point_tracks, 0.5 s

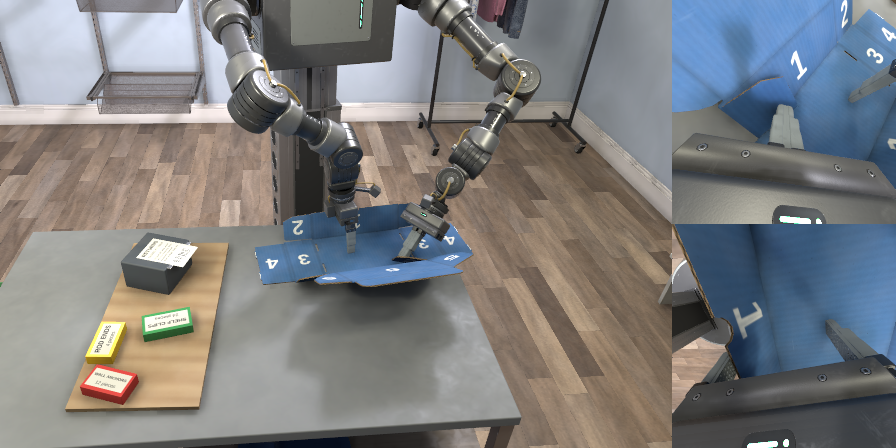R 20 29 1460, 4 80 60, 31 56 -77, 110. L 170 75 1369, -54 84 2, -68 -44 59, 0. Base. Camera 876, 4 -82 -57
0: (341.1, 196.5, 1.388)
1: (334.9, 220.4, 1.510)
2: (350.7, 248.6, 1.410)
10: (429.4, 212.3, 1.367)
11: (400.4, 251.2, 1.375)
12: (406.5, 255.0, 1.363)
base: (0.000, 0.000, 0.000)

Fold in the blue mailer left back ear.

0: (341.4, 200.1, 1.391)
1: (334.6, 221.5, 1.516)
2: (350.7, 251.5, 1.420)
10: (462.4, 198.5, 1.391)
11: (428.8, 232.7, 1.409)
12: (433.7, 236.8, 1.395)
